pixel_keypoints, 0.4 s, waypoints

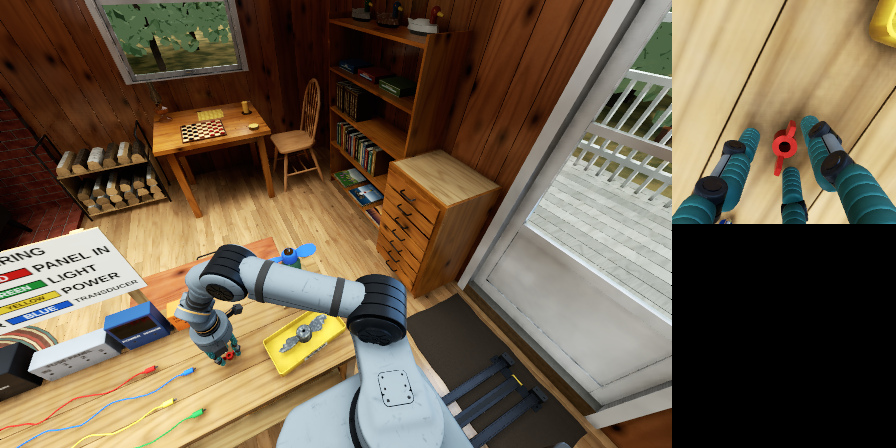R -351 422 863, 0 73 69, 99 -8 9, 43. Camera 926, 0 -73 -69

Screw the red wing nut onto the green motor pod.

R382671508383695508403691508
